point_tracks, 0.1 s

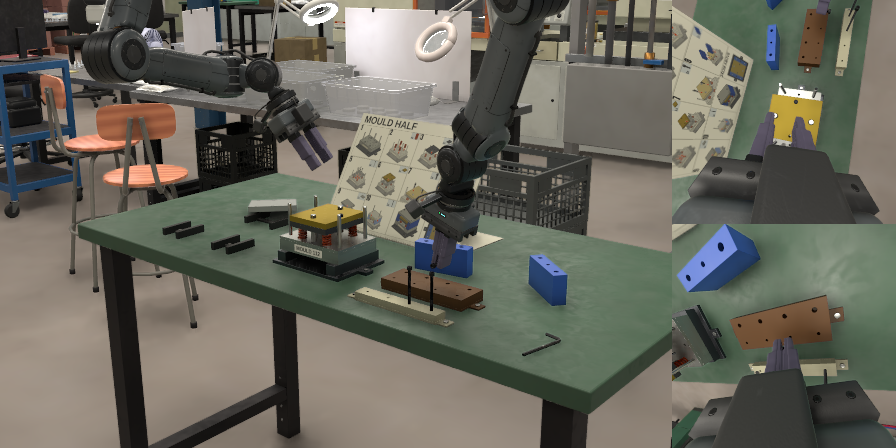R 197 65 1641, -10 83 54, 65 47 -59, 3. L -34 -134 1832, 55 83 6, -63 47 -62, 28. Base. Camera 622, -2 -96 -29
0: (452.0, 203.7, 1.576)
1: (436.1, 255.0, 1.648)
2: (445.2, 261.1, 1.634)
10: (286.6, 110.2, 1.824)
11: (311.3, 163.3, 1.817)
12: (326.0, 153.7, 1.846)
base: (0.000, 0.000, 0.000)

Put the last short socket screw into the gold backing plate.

0: (443.3, 197.4, 1.586)
1: (427.1, 246.3, 1.663)
2: (433.6, 252.5, 1.650)
10: (290.8, 111.8, 1.799)
11: (319.5, 163.6, 1.789)
12: (334.8, 152.1, 1.815)
